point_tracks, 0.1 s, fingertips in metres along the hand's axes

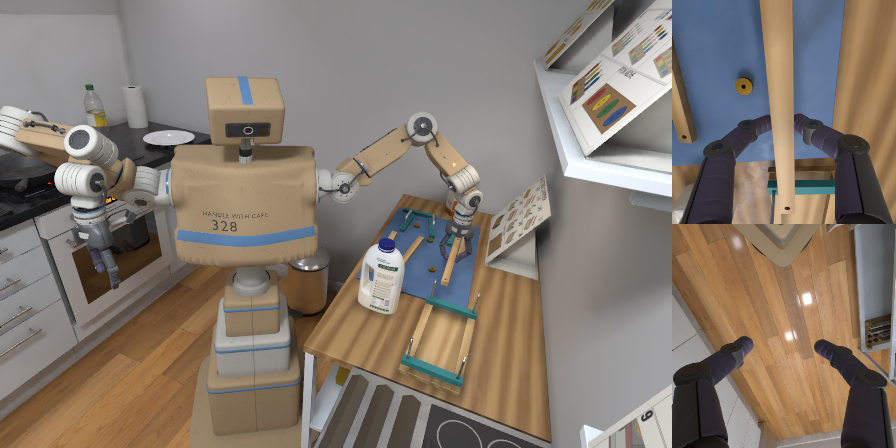R -525 117 886, -7 87 49, 74 38 -56, 62, tips 0 -40 146, 0 39 147. L 402 117 1330, -6 86 50, 91 25 -32, 15, tips 0 15 145, 0 -16 146. Base. Camera 837, 7 -86 -50
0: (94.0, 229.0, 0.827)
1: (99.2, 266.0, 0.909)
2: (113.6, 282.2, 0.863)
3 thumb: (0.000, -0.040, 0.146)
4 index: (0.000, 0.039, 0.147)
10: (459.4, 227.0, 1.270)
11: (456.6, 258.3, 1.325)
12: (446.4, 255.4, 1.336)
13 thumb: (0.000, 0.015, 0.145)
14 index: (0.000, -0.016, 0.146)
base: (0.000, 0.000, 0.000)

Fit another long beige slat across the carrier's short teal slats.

0: (94.0, 228.9, 0.827)
1: (99.2, 265.9, 0.909)
2: (113.7, 282.2, 0.863)
10: (462.3, 232.1, 1.209)
11: (456.8, 264.1, 1.266)
12: (450.5, 262.3, 1.272)
13 thumb: (0.000, -0.016, 0.126)
14 index: (0.000, 0.029, 0.114)
